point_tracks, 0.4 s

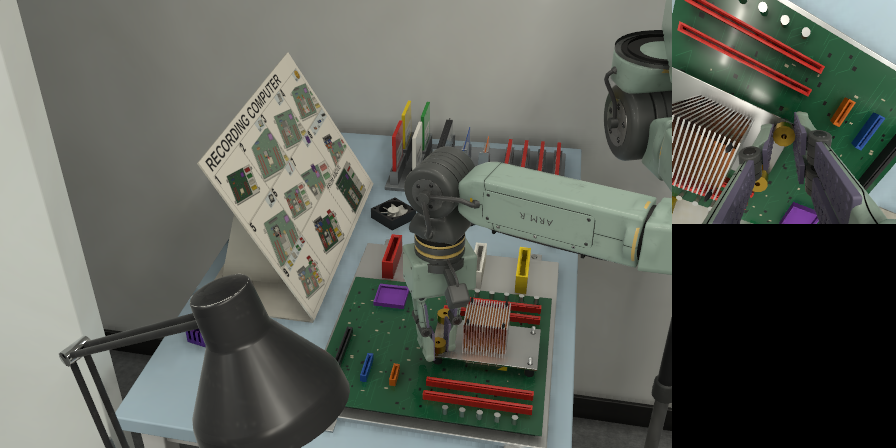R 139 157 1131, 5 84 54, -98 15 -14, 20. Base. Camera 809, -5 -84 -54
0: (438.3, 266.2, 1.067)
1: (450.9, 335.6, 1.134)
2: (422.8, 340.5, 1.128)
base: (0.000, 0.000, 0.000)

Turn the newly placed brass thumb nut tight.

0: (439.0, 266.4, 1.066)
1: (446.2, 342.6, 1.122)
2: (428.4, 333.7, 1.140)
